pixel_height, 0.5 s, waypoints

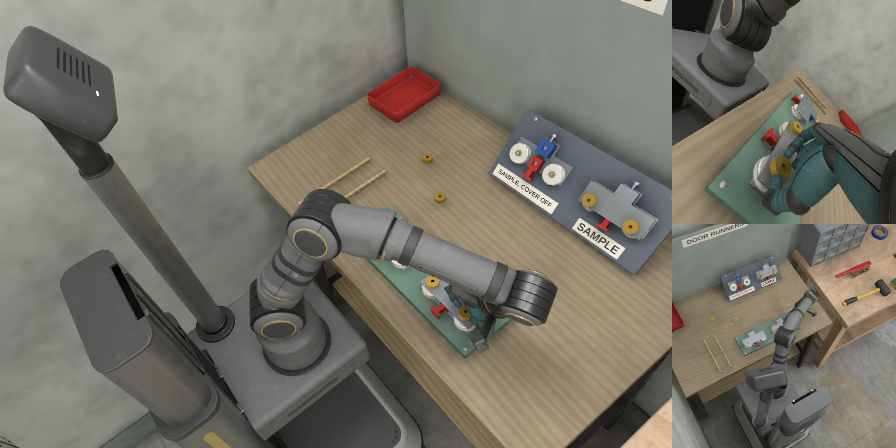R 87 849 450, 0 100 0, -54 0 84, 16, tips 14 20 90, 14 59 92, 6 37 62. Base. Camera 891, -13 77 62, 99 17 0

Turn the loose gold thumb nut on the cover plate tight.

R465313042500500500493t501504500i501495499m500500499 B500500500
